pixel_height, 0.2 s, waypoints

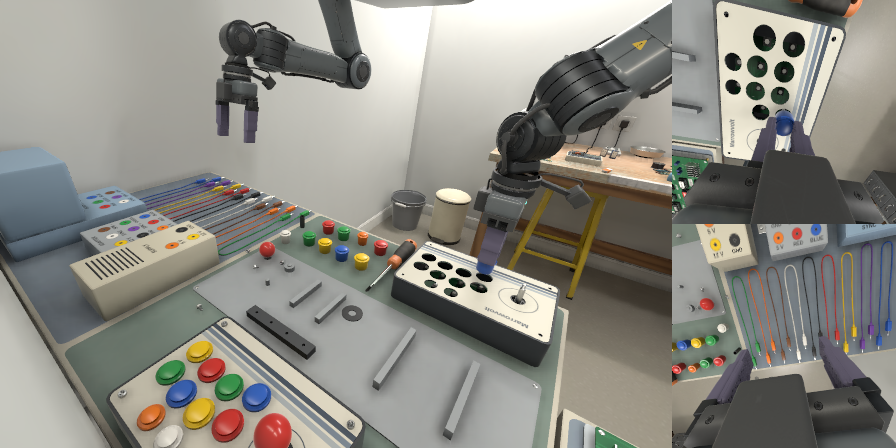R -243 177 779, -10 99 -14, -80 0 60, 94. L 290 299 461, 0 100 0, 60 0 80, 23. Base. Camera 400, 2 48 88, 100 -4 0

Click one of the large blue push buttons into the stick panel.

R235133223500500500500 L491254099500500500477 B500500500
